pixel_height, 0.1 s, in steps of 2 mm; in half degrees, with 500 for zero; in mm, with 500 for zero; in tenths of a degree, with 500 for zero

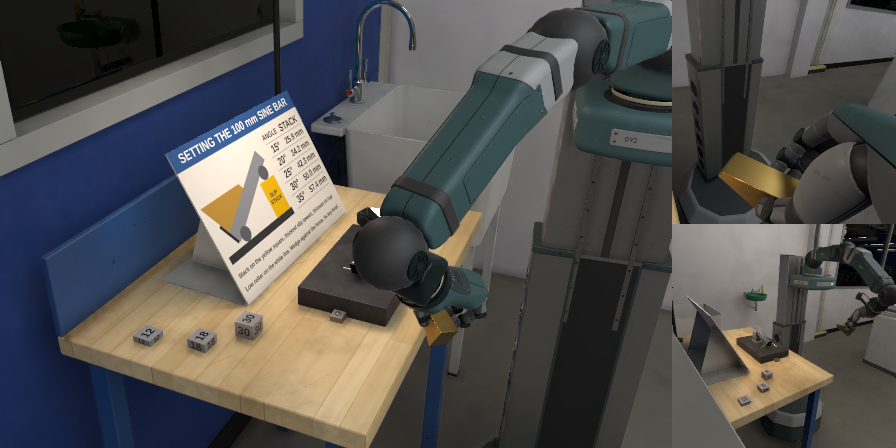R 143 522 737, -12 88 46, 97 1 24, 19, tips 16 30 124, 22 64 125, 4 65 125. Base. Camera 1596, 1 46 89, 100 -2 0

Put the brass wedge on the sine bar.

R437315538500500500485t502522492i499485495m500492497 B473502433
